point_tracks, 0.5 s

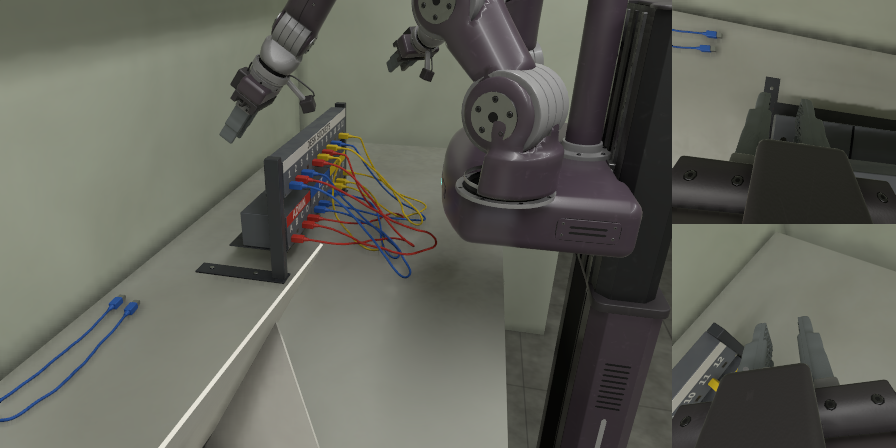R 159 -411 1392, -36 17 92, 90 -19 39, 28. L -194 -174 1015, -56 67 49, 27 -41 87, 27. Base. Camera 563, -1 -91 -41
0: (420.0, 41.7, 1.282)
1: (388.6, 64.5, 1.382)
2: (404.4, 63.1, 1.401)
10: (263.6, 79.8, 0.956)
11: (237.4, 127.3, 1.036)
12: (226.6, 133.9, 0.995)
base: (0.000, 0.000, 0.000)

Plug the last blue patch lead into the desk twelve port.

0: (420.5, 41.5, 1.281)
1: (388.9, 64.4, 1.382)
2: (404.7, 63.0, 1.400)
10: (264.1, 79.5, 0.956)
11: (237.8, 127.0, 1.035)
12: (226.9, 133.5, 0.994)
base: (0.045, 0.071, 0.000)
